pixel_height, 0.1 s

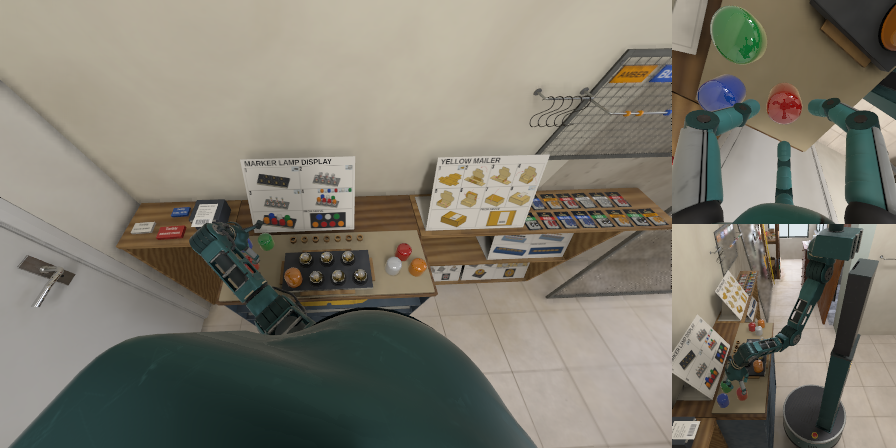R -318 703 351, -1 100 0, 9 0 -100, 65, tips 0 -41 153, 35 20 153, -35 20 152. Base. Head 25 55. Camera 801, 0 82 57, 100 0 0

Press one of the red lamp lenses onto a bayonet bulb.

R245257081500500500501t500500500i499500500m501500500 B500500500 E500500
